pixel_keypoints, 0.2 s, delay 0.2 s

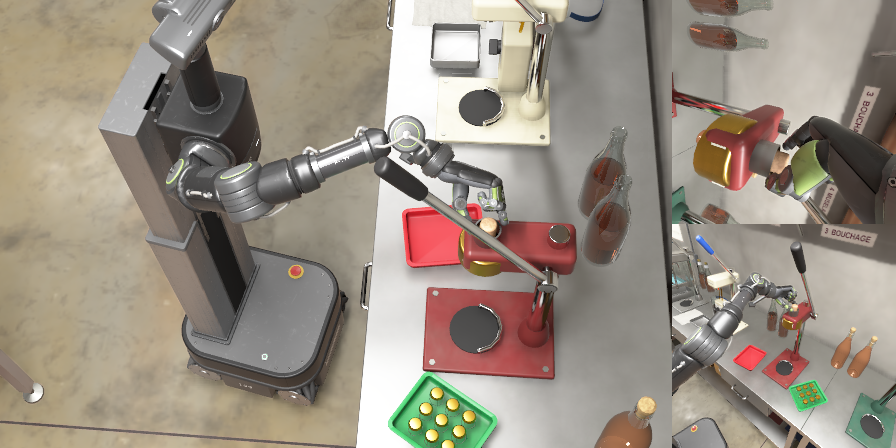R 267 -3 1641, 22 97 9, 97 -22 -2, 29, tips 16 20 113, 17 80 113, 6 50 68, -12 46 61, -26 45 55. Camera 1916, -8 -50 -86

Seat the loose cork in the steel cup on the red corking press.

R630370490625476490665463490t500485500i499514498m500500502r500500502l500500502
